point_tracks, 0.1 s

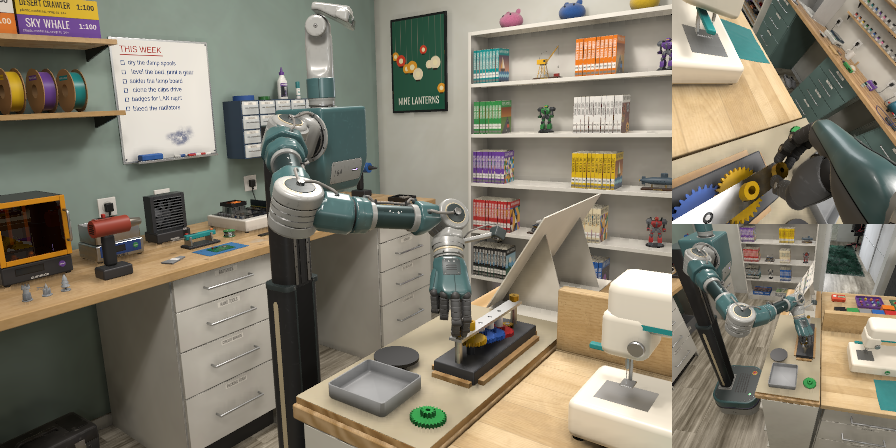R 240 203 1104, 4 98 20, -11 21 -97, 13, tips 16 33 123, 23 61 124, 6 61 124, -10 40 62, -21 39 57. Base. Camera 550, -5 -98 -20
0: (458.0, 268.0, 1.080)
1: (456.9, 323.8, 1.120)
2: (458.6, 330.4, 1.088)
3: (0.016, 0.033, 0.123)
4: (0.023, 0.061, 0.124)
5: (0.006, 0.061, 0.124)
6: (-0.010, 0.040, 0.062)
7: (-0.021, 0.039, 0.057)
base: (0.000, 0.000, 0.000)

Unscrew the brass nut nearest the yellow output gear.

0: (457.8, 268.5, 1.078)
1: (455.4, 325.8, 1.112)
2: (459.7, 329.6, 1.093)
3: (0.017, 0.051, 0.117)
4: (0.022, 0.053, 0.122)
5: (0.005, 0.053, 0.121)
6: (-0.010, 0.040, 0.060)
7: (-0.020, 0.039, 0.054)
